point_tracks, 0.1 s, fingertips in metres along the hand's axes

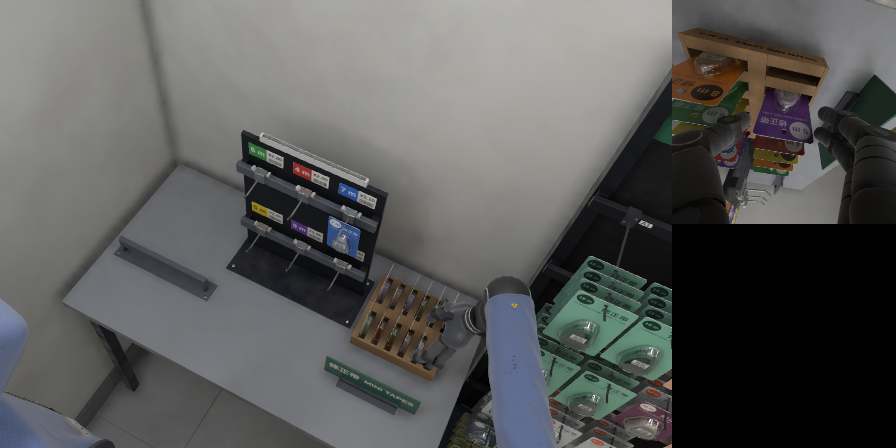R 223 276 1554, -45 35 82, -32 80 -51, 87, tips 0 -56 176, 15 54 178, -15 54 178. Base. Camera 1533, 8 -56 -82
0: (455.9, 325.6, 1.455)
1: (431.4, 317.1, 1.581)
2: (420.8, 356.1, 1.527)
3 thumb: (0.000, -0.056, 0.176)
4 index: (0.015, 0.054, 0.178)
5 middle: (-0.015, 0.054, 0.178)
base: (0.000, 0.000, 0.000)

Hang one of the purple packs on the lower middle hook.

0: (456.2, 325.2, 1.454)
1: (431.6, 317.4, 1.580)
2: (421.5, 355.9, 1.526)
3 thumb: (0.000, -0.053, 0.176)
4 index: (0.015, 0.052, 0.178)
5 middle: (-0.015, 0.052, 0.178)
